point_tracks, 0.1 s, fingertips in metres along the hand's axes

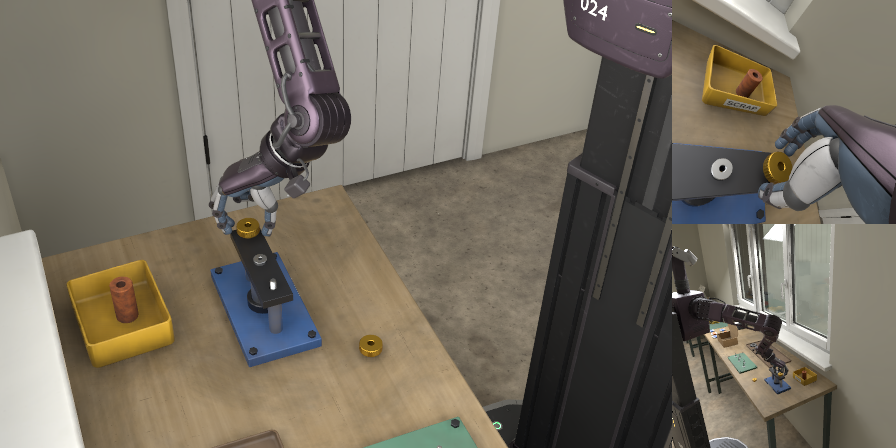R -118 3 1261, 1 76 65, -98 -13 17, 39, tips 13 13 104, 20 64 105, 5 65 106, -9 34 50, -19 34 45. Base. Camera 939, 0 -76 -65
0: (239.2, 151.7, 1.183)
1: (267.6, 227.9, 1.256)
2: (224.7, 222.0, 1.266)
3 thumb: (0.013, 0.013, 0.104)
4 index: (0.020, 0.064, 0.105)
5 middle: (0.005, 0.065, 0.106)
6 ring: (-0.009, 0.034, 0.050)
7 little: (-0.019, 0.034, 0.045)
base: (0.000, 0.000, 0.000)

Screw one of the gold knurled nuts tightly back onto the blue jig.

0: (240.1, 150.2, 1.183)
1: (267.9, 219.2, 1.268)
2: (224.4, 227.6, 1.255)
4 index: (0.020, 0.065, 0.105)
6 ring: (-0.009, 0.034, 0.054)
7 little: (-0.018, 0.033, 0.049)
